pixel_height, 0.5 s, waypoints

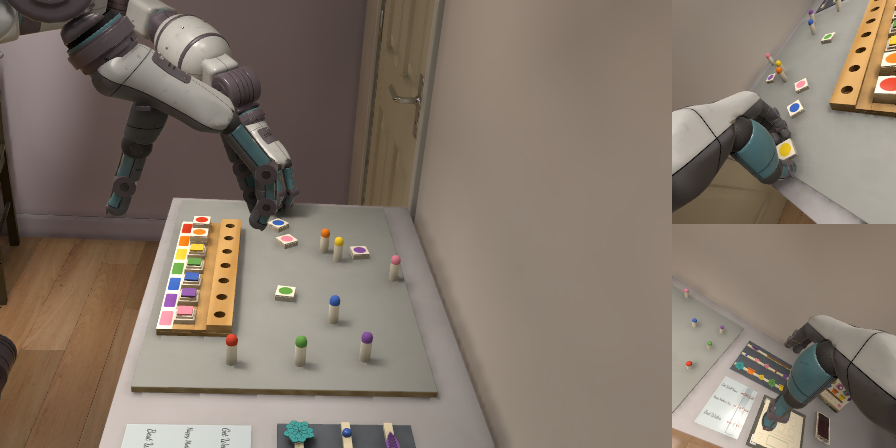R -126 333 705, 0 100 0, 100 0 7, 119, tips 21 -14 152, 30 130 154, 6 130 155. L -98 690 1500, 1 100 0, -80 0 60, 41, tips 21 -27 153, 33 -88 155, 9 -89 154. Base. Camera 722, 3 44 90, 100 -8 0

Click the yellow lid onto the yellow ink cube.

R188202389t500500500 L265200031500500500474t500496500i500510499m500512500 B500500500
